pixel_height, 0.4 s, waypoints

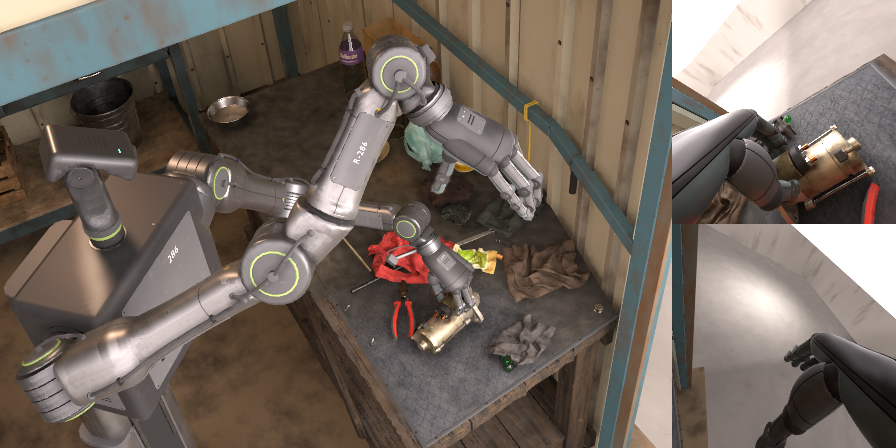R 111 850 914, 0 100 0, 94 0 -33, 114, tips 18 -13 147, 25 124 148, 5 125 149, -15 125 145, -33 123 122. L 81 1626 1350, 4 100 5, -72 -1 70, 39, tips 18 -25 148, 28 -81 150, 8 -81 149, -12 -51 67, -26 -49 60. Camera 1727, -9 70 71, 99 13 0

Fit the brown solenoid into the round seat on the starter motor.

R483190877500500500500 L450303100500500500502t500501500i500499500m500499500r500500500l501501501
